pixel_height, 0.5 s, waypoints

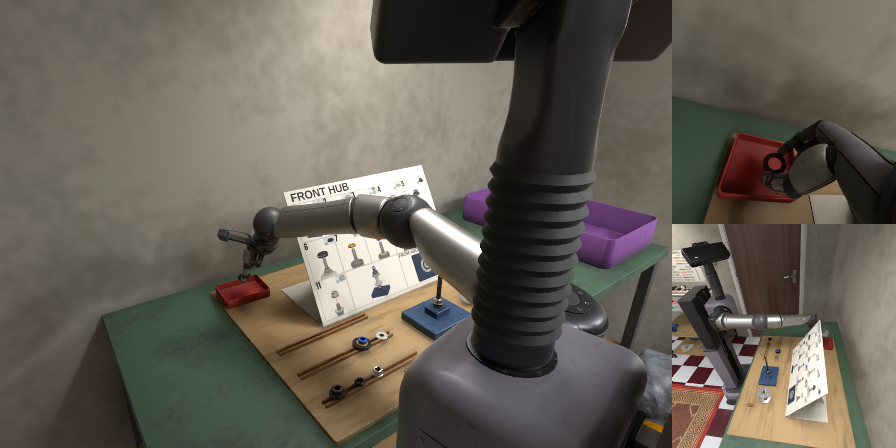R -219 476 884, -35 93 -5, -10 1 99, 16, tips 13 19 104, 13 57 105, 6 37 55, -9 35 50. Base. Camera 549, 0 37 93, 100 1 0

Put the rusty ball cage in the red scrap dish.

R245277060501501500485t500505499i501494498m500500501r500500500 B500500500
